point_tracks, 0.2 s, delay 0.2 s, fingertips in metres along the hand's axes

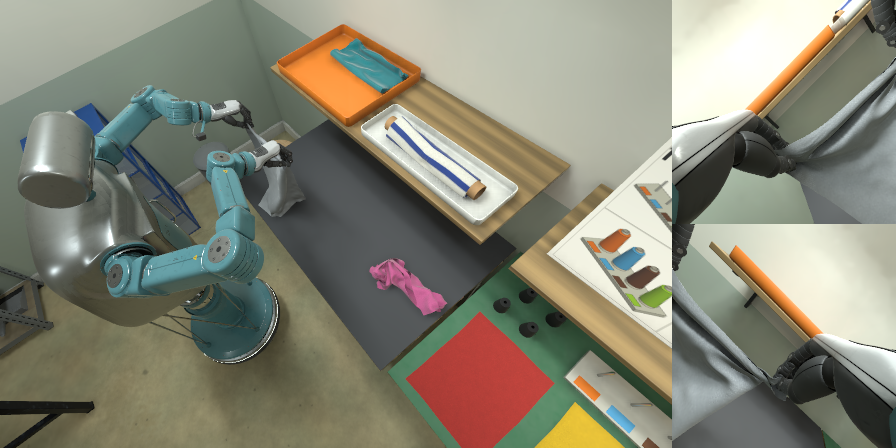R -162 -187 980, 39 23 89, 64 -76 -9, 0, tips 13 50 120, 22 51 124, 3 53 125. L -303 -343 1091, 43 26 86, -73 66 17, 0, tips 14 -43 125, 22 -53 126, 4 -48 126. Base. Camera 1073, -13 -49 -86
0: (259.3, 145.4, 0.873)
1: (280.8, 165.2, 0.981)
2: (284.8, 160.2, 0.979)
3 thumb: (0.013, 0.050, 0.120)
4 index: (0.022, 0.051, 0.124)
5 middle: (0.003, 0.053, 0.125)
10: (221.5, 103.4, 0.988)
11: (245.3, 125.9, 1.093)
12: (249.3, 121.8, 1.090)
13 thumb: (0.014, -0.043, 0.125)
14 index: (0.022, -0.053, 0.126)
15 middle: (0.004, -0.048, 0.126)
base: (0.000, 0.000, 0.000)

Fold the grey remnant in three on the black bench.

0: (275.4, 147.7, 0.915)
1: (294.4, 166.3, 1.023)
2: (298.3, 161.5, 1.021)
3 thumb: (0.019, 0.073, 0.107)
4 index: (0.019, 0.033, 0.114)
5 middle: (0.005, 0.043, 0.119)
10: (237.3, 107.4, 1.030)
11: (259.0, 128.6, 1.135)
12: (262.8, 124.6, 1.131)
13 thumb: (0.020, -0.079, 0.105)
14 index: (0.019, -0.027, 0.113)
15 middle: (0.005, -0.035, 0.118)
